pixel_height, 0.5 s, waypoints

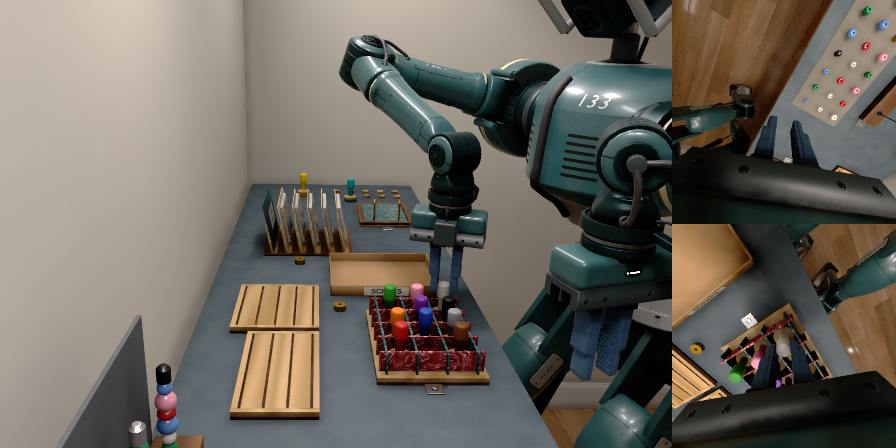R 179 388 873, 0 100 0, 95 -1 -31, 19. L 263 314 522, -1 100 0, -95 -1 -31, 20. Base. Camera 466, 1 32 95, 100 -2 0

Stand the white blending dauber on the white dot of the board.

R443286071500500500494 L594361152 B500500500
